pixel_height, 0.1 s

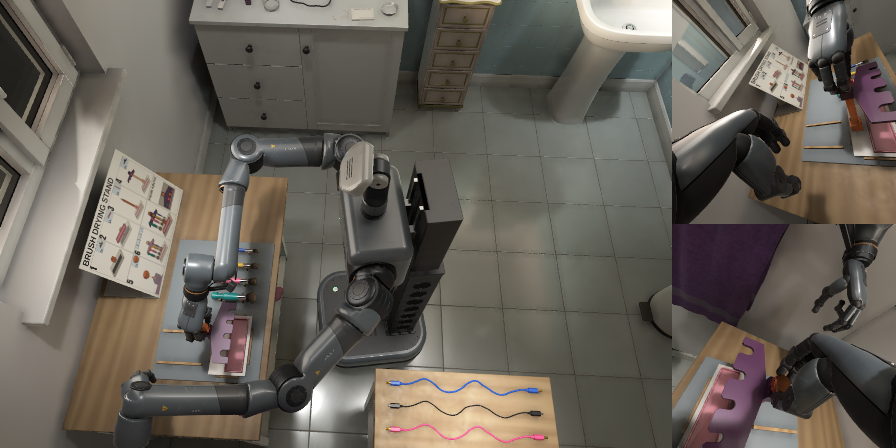R -379 1363 349, 0 100 1, -36 1 -93, 22, tips 16 27 123, 25 66 124, 6 65 125, -13 40 59. L -477 1320 169, 1 100 1, 53 0 -85, 46, tips 17 -15 124, 26 -78 125, 6 -78 125, -13 -40 66. Base. Camera 1597, -1 90 44, 100 1 0

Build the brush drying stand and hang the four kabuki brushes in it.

R203327233500548500485t502513497i500495499m500493497r500501498 L153392277500500500501t500500500i500501500m500501500r500500499 B500500500
